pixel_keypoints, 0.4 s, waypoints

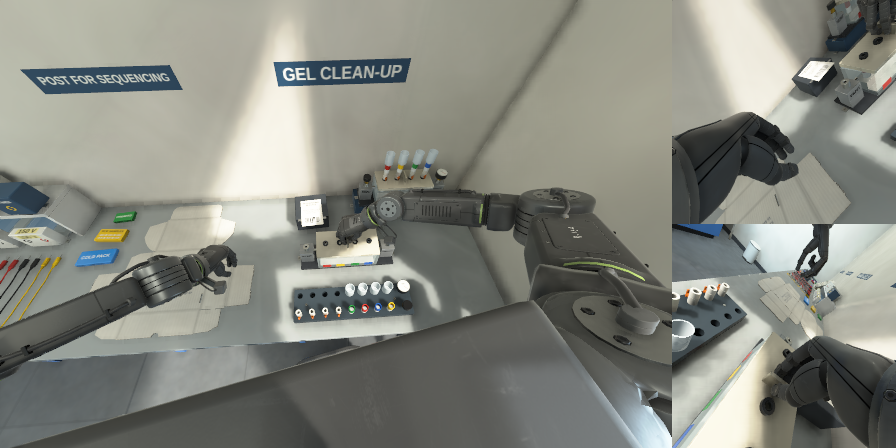R 35 52 706, -8 50 86, -100 0 -9, 1, tips 12 31 104, 20 45 106, 4 45 105, -9 35 47, -18 35 43. L -278 116 585, 0 56 83, -6 83 -56, 12, tips 12 -27 105, 20 -52 105, 6 -51 105, -8 -34 55, -18 -33 50. Base. Head -14 56. Camera 1531, 0 -56 -83

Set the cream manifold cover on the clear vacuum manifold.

R516493516511524509508524510t503513495i498493497m500495497r500500500l500500500 L372532499391575496395554503t500500500i500499500m500499500r500500499l500500500 B500500500
